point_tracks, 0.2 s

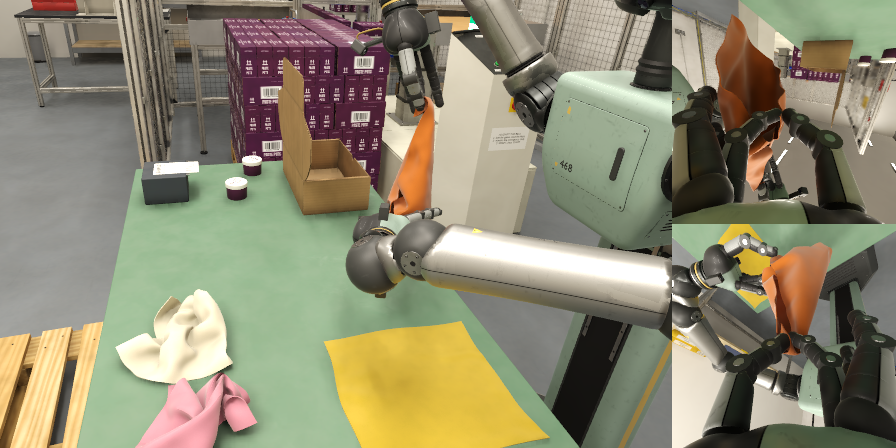R 141 -207 828, 23 97 12, 33 -19 92, 0, tips 0 -1 143, 23 77 145, 0 10 149, -23 77 145. L 90 -7 865, 17 -26 95, -98 -11 14, 0, tips 0 6 147, 23 -81 144, 0 -10 147, -23 -84 143. Base. Camera 587, 4 -88 -48
0: (403.2, 28.3, 0.813)
1: (417.2, 100.1, 0.819)
2: (419.2, 100.5, 0.837)
3: (0.000, -0.001, 0.143)
4: (0.023, 0.077, 0.145)
5: (0.000, 0.010, 0.149)
6: (-0.023, 0.077, 0.145)
10: (380.5, 238.8, 0.750)
11: (380.1, 218.7, 0.866)
12: (391.4, 219.9, 0.863)
13: (0.000, 0.006, 0.147)
14: (0.023, -0.081, 0.144)
15: (0.000, -0.010, 0.147)
16: (-0.023, -0.084, 0.143)
base: (0.000, 0.000, 0.000)

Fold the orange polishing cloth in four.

0: (403.1, 28.3, 0.813)
1: (417.1, 100.0, 0.819)
2: (419.1, 100.5, 0.837)
3: (0.000, 0.023, 0.128)
5: (0.000, -0.034, 0.117)
10: (384.3, 235.1, 0.730)
11: (380.6, 217.5, 0.847)
12: (392.5, 218.5, 0.845)
13: (0.000, -0.025, 0.126)
14: (0.023, -0.078, 0.145)
15: (0.000, 0.034, 0.116)
16: (-0.023, -0.089, 0.140)
